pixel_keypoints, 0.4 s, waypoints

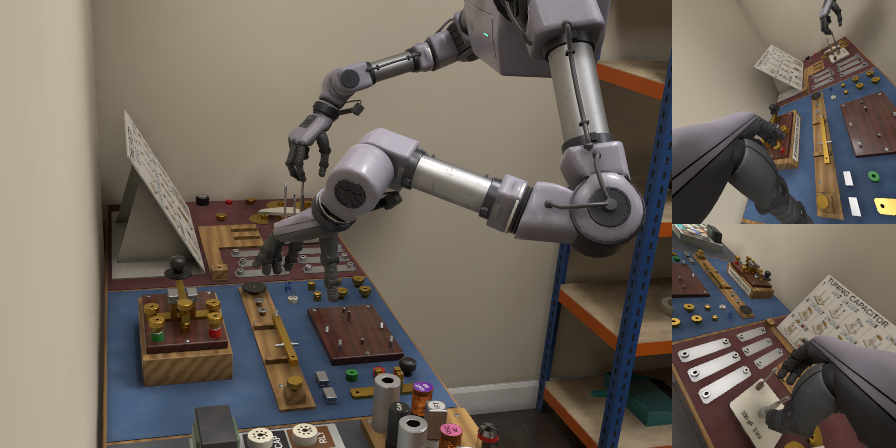R -58 -119 1954, 4 95 31, -80 22 -57, 43, tips 15 18 125, 23 76 126, 5 76 125, -11 40 66, -27 38 59. L -44 83 1256, -8 92 38, 67 33 -67, 96, tips 15 12 123, 26 -105 124, 5 -106 125, -16 -106 122, -40 -102 103. Base. Camera 721, 5 -94 -34

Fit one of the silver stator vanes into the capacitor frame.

R490383494503459488474458500t500499500i500500500r500500500l500499499 L476471499496603499446560499 B500500500
